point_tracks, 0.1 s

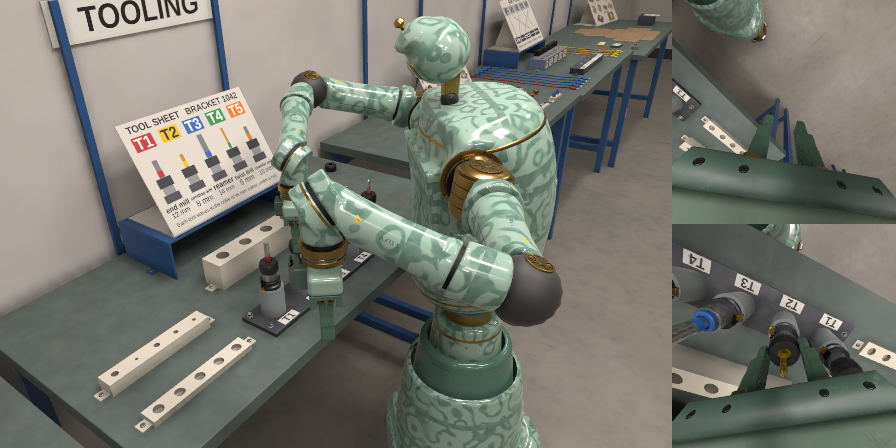R -88 42 1255, 3 88 48, 1 48 -88, 40. L -13 154 836, 3 88 48, 4 48 -88, 30. Base. Camera 1602, -4 -88 -48
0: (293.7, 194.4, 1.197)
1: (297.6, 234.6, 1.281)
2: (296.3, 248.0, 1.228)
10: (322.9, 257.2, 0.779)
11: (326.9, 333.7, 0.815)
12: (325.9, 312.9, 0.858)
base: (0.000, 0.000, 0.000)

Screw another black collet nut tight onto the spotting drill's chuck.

0: (293.5, 194.4, 1.198)
1: (302.0, 236.1, 1.276)
2: (291.4, 246.4, 1.236)
10: (322.7, 257.1, 0.779)
11: (326.8, 333.5, 0.815)
12: (325.8, 312.8, 0.859)
